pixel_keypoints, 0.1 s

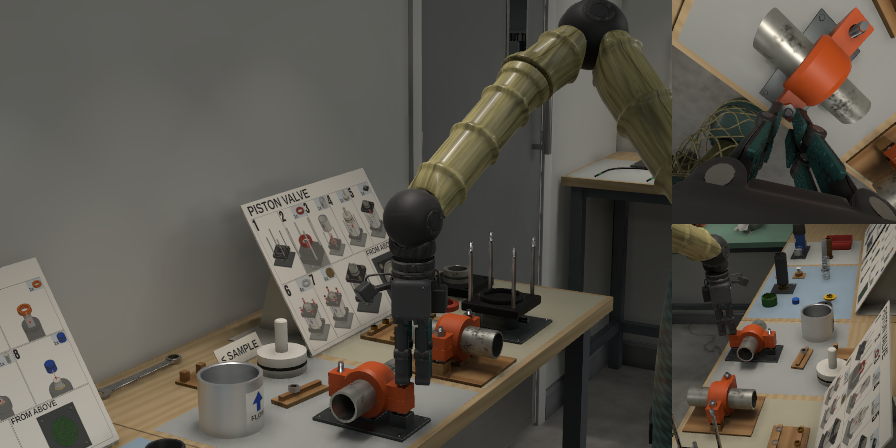R 116 217 1617, 2 97 23, 19 -23 95, 16. Camera 683, -2 -97 -23

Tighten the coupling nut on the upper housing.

R574603495570721501577715490
